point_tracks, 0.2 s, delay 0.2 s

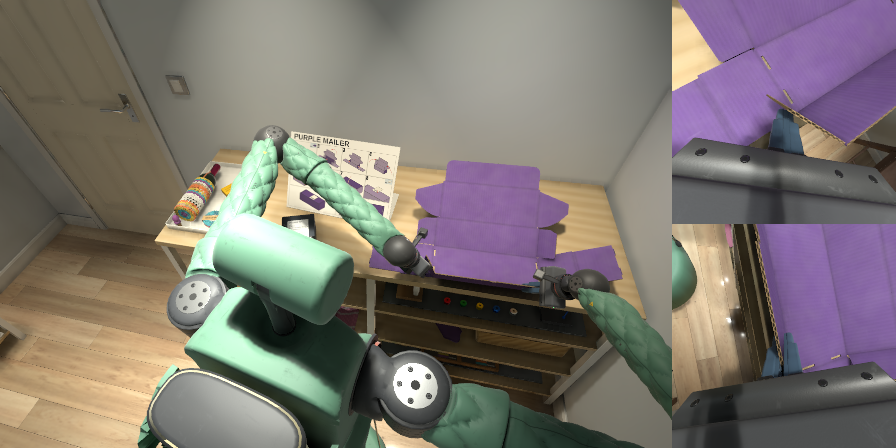R 584 195 1162, -27 18 95, 15 -96 23, 3. L 287 138 1242, 53 30 80, 56 59 -59, 0. Base. Camera 1902, -7 -67 -74
0: (558.8, 286.1, 1.048)
1: (526.0, 290.7, 1.159)
2: (526.3, 283.3, 1.164)
10: (409.5, 257.0, 1.146)
11: (425.2, 267.3, 1.236)
12: (421.0, 263.3, 1.248)
base: (0.000, 0.000, 0.000)

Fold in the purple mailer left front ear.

0: (559.1, 286.2, 1.049)
1: (526.2, 290.7, 1.160)
2: (526.3, 284.2, 1.165)
10: (423.7, 255.1, 1.142)
11: (438.6, 265.5, 1.231)
12: (434.1, 261.4, 1.243)
